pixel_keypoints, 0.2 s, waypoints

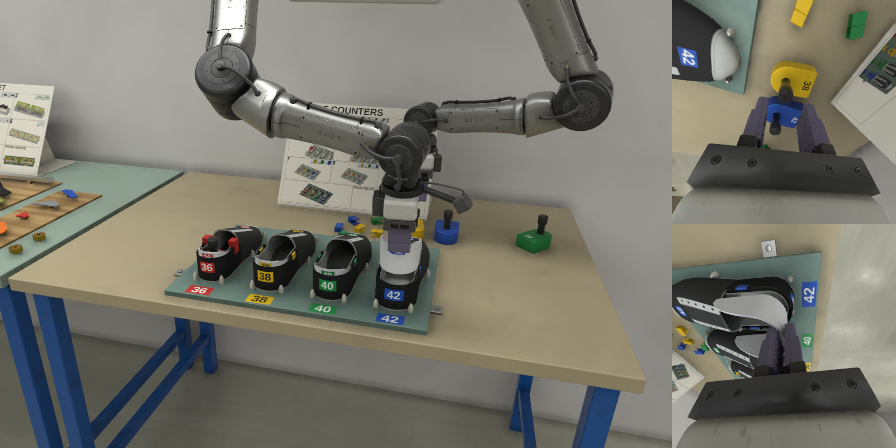R 111 33 913, 1 87 50, -17 49 -85, 7. L 194 -75 1242, -1 92 39, 7 -39 92, 38. Base. Camera 538, 2 -92 -39

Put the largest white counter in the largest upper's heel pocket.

R565442504562530500561539506 L584378500579446500581458500 B500500500
